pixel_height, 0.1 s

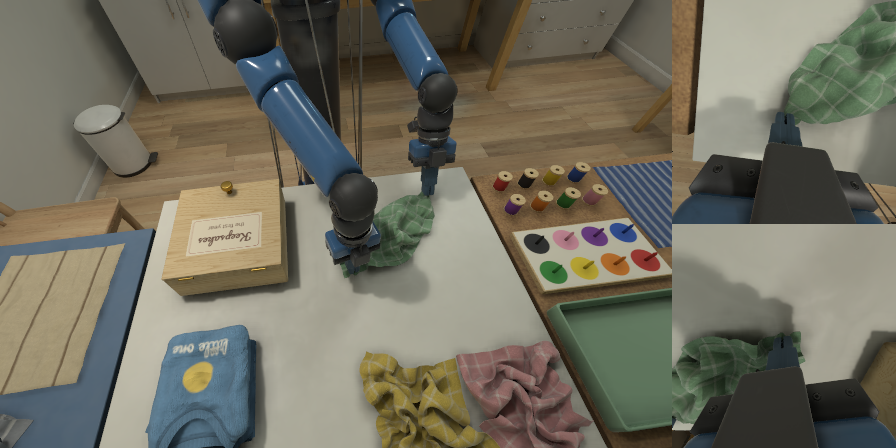R 12 595 317, -1 100 0, -93 -1 -37, 2. L 206 583 520, 4 94 -34, -99 0 -13, 2. Base. Camera 609, -3 81 58, 100 4 0

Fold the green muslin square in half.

R351264012500500500498 L427187032500500500498 B500500500
